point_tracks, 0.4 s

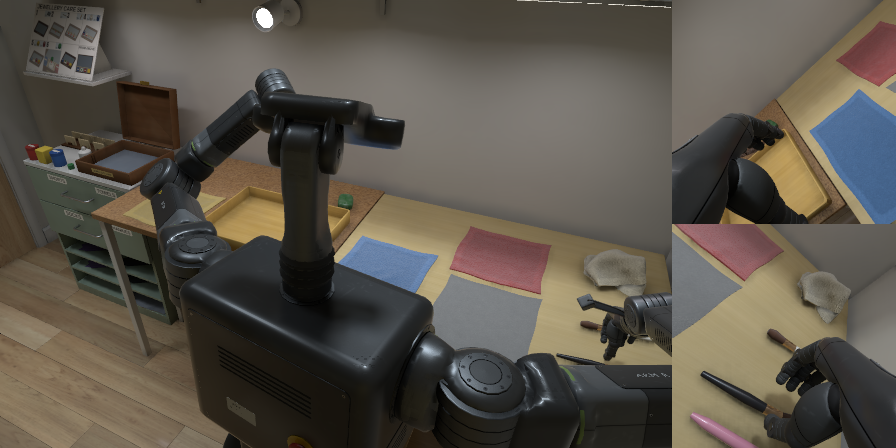R 596 270 1015, 1 84 54, 42 -49 76, 34, tips 15 22 124, 21 71 125, 4 72 126, -12 72 122, -27 74 109. L -48 -140 1091, 1 84 54, -54 45 -71, 96, tips 15 12 123, 21 -106 124, 4 -106 125, -13 -107 122, -28 -104 102. Base. Camera 1602, -1 -84 -54
0: (624.6, 304.8, 0.951)
1: (607.1, 354.6, 0.995)
2: (606.4, 337.5, 1.036)
3: (0.015, 0.022, 0.124)
4: (0.021, 0.071, 0.125)
5: (0.004, 0.072, 0.126)
6: (-0.012, 0.072, 0.122)
7: (-0.027, 0.074, 0.109)
10: (312.8, 114.0, 1.026)
11: (299.9, 172.8, 1.050)
12: (328.2, 154.8, 1.132)
13: (0.015, 0.012, 0.123)
14: (0.021, -0.106, 0.124)
15: (0.004, -0.106, 0.125)
16: (-0.013, -0.107, 0.122)
17: (-0.028, -0.104, 0.102)
base: (0.000, 0.000, 0.000)

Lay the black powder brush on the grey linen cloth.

0: (623.6, 309.0, 0.960)
1: (606.2, 358.2, 1.003)
2: (605.4, 340.9, 1.045)
5: (0.004, 0.071, 0.125)
10: (312.9, 114.1, 1.027)
11: (300.1, 172.8, 1.050)
12: (328.4, 154.9, 1.132)
